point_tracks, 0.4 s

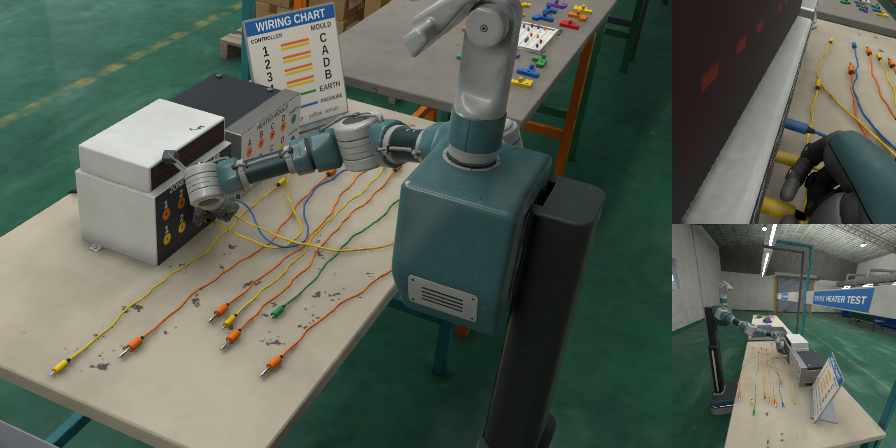R -290 -11 1965, -41 62 67, 54 -44 72, 3, tips 12 34 104, 19 60 108, 7 45 63, -10 44 55, -22 42 51. Base. Camera 1948, 7 -85 -53
0: (219.3, 182.1, 1.884)
1: (198.0, 220.2, 1.956)
2: (204.8, 215.6, 1.973)
3: (0.012, 0.034, 0.104)
4: (0.019, 0.060, 0.108)
5: (0.007, 0.045, 0.063)
6: (-0.010, 0.044, 0.055)
7: (-0.022, 0.042, 0.051)
base: (0.000, 0.000, 0.000)

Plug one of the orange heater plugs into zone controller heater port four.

0: (232.1, 177.3, 1.853)
1: (206.1, 221.3, 1.907)
2: (211.8, 213.4, 1.934)
3: (0.017, 0.027, 0.106)
4: (0.018, 0.067, 0.108)
5: (0.007, 0.043, 0.073)
6: (-0.010, 0.041, 0.062)
7: (-0.021, 0.040, 0.057)
base: (0.000, 0.000, -0.001)
